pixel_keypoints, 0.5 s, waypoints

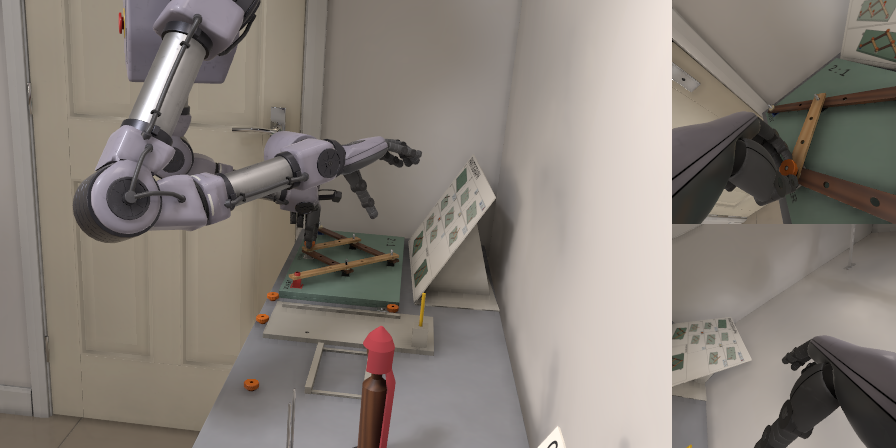R 91 -67 1323, 61 62 49, 48 -78 40, 96, tips 15 -12 123, 26 105 124, 5 106 125, -16 106 122, -40 102 103. L -65 42 1872, -7 95 31, -8 30 -95, 18, tips 15 -31 124, 22 -65 125, 5 -63 125, -11 -40 60, -27 -37 54. Base. Camera 690, 6 -95 -31

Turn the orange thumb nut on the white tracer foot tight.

R510373500535480500565406500i500500500m500500500r500500500 L475454500469524506477522494t500491498i500506498m500505498r500499497l500499498 B500500500
